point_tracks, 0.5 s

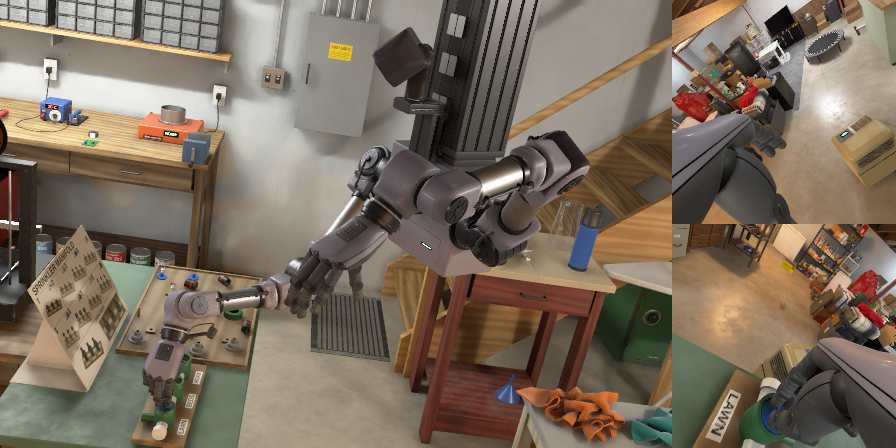R -395 411 1737, -16 92 36, -15 33 -93, 2, tips 16 37 125, 21 54 126, 5 54 125, -12 42 58, -28 40 52. L -15 113 1141, -16 92 36, 85 -6 53, 96, tips 15 12 123, 26 -105 124, 5 -106 125, -16 -106 122, -40 -102 103. Base. Camera 1148, 16 -92 -36
0: (169.7, 355.2, 1.694)
1: (167.2, 396.7, 1.747)
2: (163.8, 401.9, 1.726)
3: (0.016, 0.037, 0.125)
4: (0.021, 0.054, 0.126)
5: (0.005, 0.054, 0.125)
6: (-0.012, 0.042, 0.058)
7: (-0.028, 0.040, 0.052)
10: (338.2, 224.7, 1.098)
11: (356.9, 292.7, 1.172)
12: (292.3, 301.0, 1.110)
13: (0.015, 0.012, 0.123)
14: (0.026, -0.105, 0.124)
15: (0.005, -0.106, 0.125)
16: (-0.016, -0.106, 0.122)
17: (-0.040, -0.102, 0.103)
base: (0.000, 0.000, 0.000)

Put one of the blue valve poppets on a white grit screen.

0: (169.6, 357.0, 1.696)
1: (167.3, 398.2, 1.750)
2: (163.6, 403.8, 1.728)
3: (0.015, 0.036, 0.125)
4: (0.021, 0.055, 0.126)
5: (0.005, 0.055, 0.125)
7: (-0.027, 0.040, 0.052)
10: (338.2, 224.7, 1.098)
11: (357.0, 292.7, 1.172)
12: (292.3, 301.0, 1.111)
